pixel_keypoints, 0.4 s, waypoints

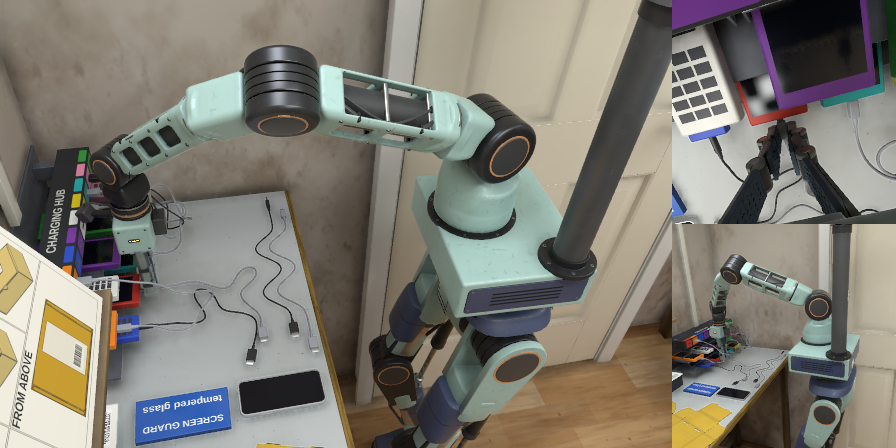R -348 109 1164, -3 74 67, -21 -66 72, 11. Base. Camera 929, 3 -74 -67

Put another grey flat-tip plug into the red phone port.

R295517498306592501306581495 B500500500
